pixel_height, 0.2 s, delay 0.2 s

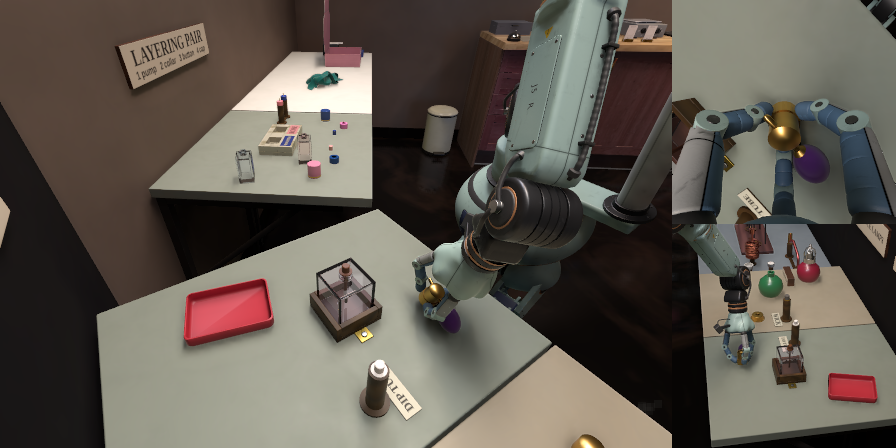R 166 449 397, -22 92 32, 66 39 -65, 25, tips 0 -20 146, 18 10 146, -18 10 146. Base. Camera 473, 0 59 80, 100 0 0

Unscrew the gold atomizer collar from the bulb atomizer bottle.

R430295022500500500487t500501499i498499499m502499499 B500500500
